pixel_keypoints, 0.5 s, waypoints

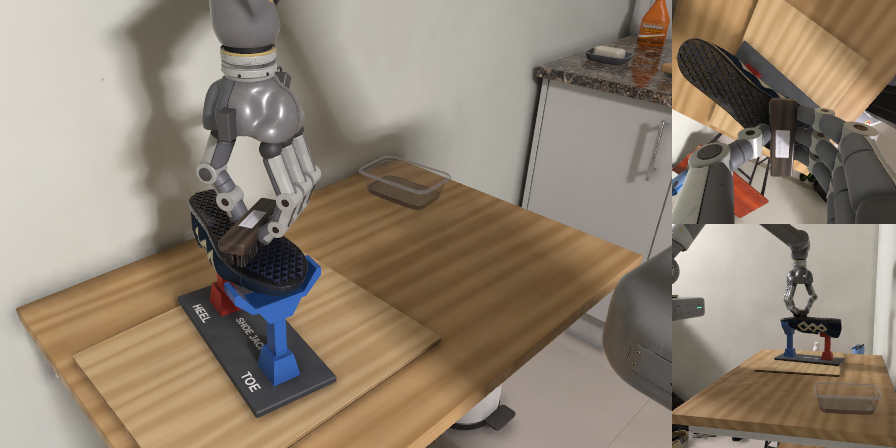R -97 -15 742, -1 86 52, 94 19 -29, 28, tips 0 -28 176, 30 23 178, 0 23 177, -30 24 177. Base. Camera 588, -1 -87 -49

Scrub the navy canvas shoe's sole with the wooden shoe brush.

R411335503405467501429474507t500524491i500487496m500484494r500490497 B500500500
